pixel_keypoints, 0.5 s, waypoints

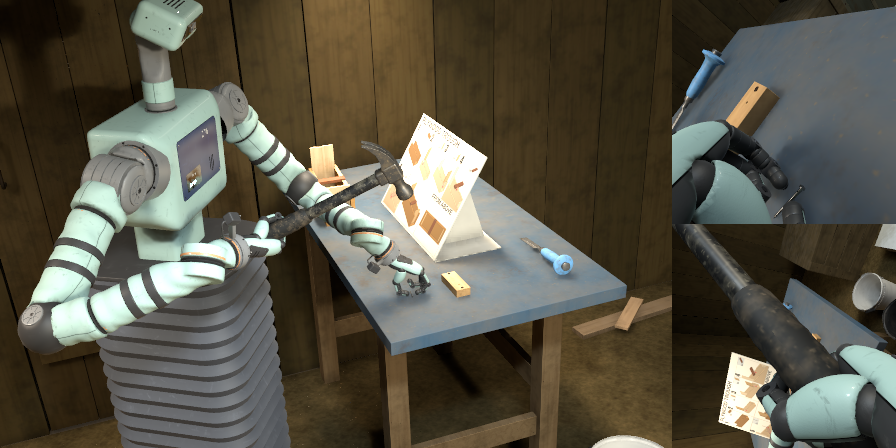R -115 -14 1462, 13 -69 71, 81 48 33, 0, tips 33 55 80, 18 29 63, -2 28 60. L 185 174 1902, 8 90 42, -99 12 -6, 6, tips 15 -26 90, 15 -53 91, 6 -37 62. Base. Camera 973, -8 -90 -42

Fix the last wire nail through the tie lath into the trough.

R426555499433482500442490500t497507495i500498491m499502491 L572541500570607501578605500t501495498i501506498m500500495 B500500500
